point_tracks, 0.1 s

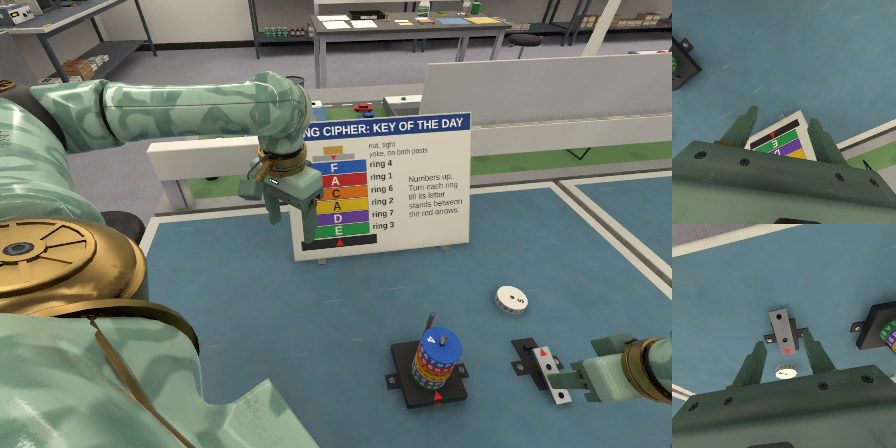R 364 233 489, -6 47 88, -98 12 -13, 51. L -77 3 560, 0 74 67, -80 -40 45, 70. Base. Head 48 42. Camera 570, 0 -74 -67
0: (646.2, 370.9, 0.383)
1: (594.9, 371.9, 0.493)
2: (553.5, 380.5, 0.484)
10: (283.5, 165.3, 0.480)
11: (272.6, 214.7, 0.580)
12: (310.8, 235.5, 0.540)
base: (0.000, 0.000, 0.000)
head: (0.829, 0.740)

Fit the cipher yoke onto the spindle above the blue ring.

0: (631.3, 374.0, 0.404)
1: (584.8, 373.3, 0.515)
2: (545.2, 382.0, 0.505)
10: (283.6, 165.3, 0.480)
11: (272.7, 214.7, 0.581)
12: (310.9, 235.5, 0.540)
